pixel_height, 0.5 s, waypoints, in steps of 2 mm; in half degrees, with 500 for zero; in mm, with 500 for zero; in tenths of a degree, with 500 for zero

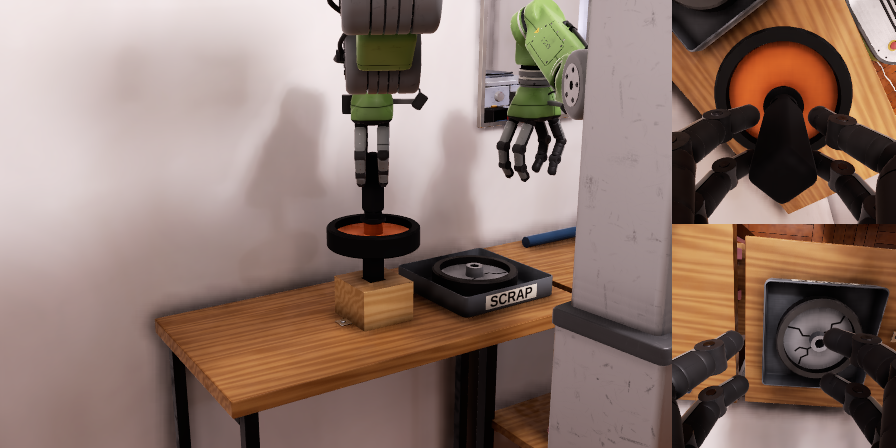R 345 305 1416, 0 100 0, -81 0 -58, 55, tips 18 -35 147, 18 36 147, -18 35 147, -18 -35 147. L 56 289 1316, 0 100 0, -7 0 -100, 33, tips 18 24 147, 18 -25 146, -18 -25 147, -18 24 146. Base. Camera 1274, 0 27 96, 100 2 0

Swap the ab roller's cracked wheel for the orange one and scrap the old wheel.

R530168484500500500499t500500500i500500500m500501500r500500500 L372174492500502500483t500490500i500508500m500511500r500491500 B500500500
